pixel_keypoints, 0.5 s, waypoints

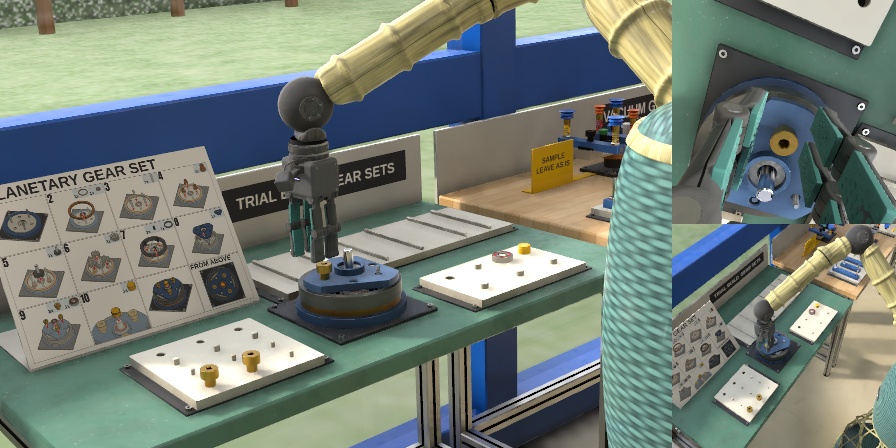R -35 35 1583, 5 96 28, -67 -18 73, 38. Camera 615, -6 -96 -28

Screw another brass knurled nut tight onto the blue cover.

R430456437456569446417568430
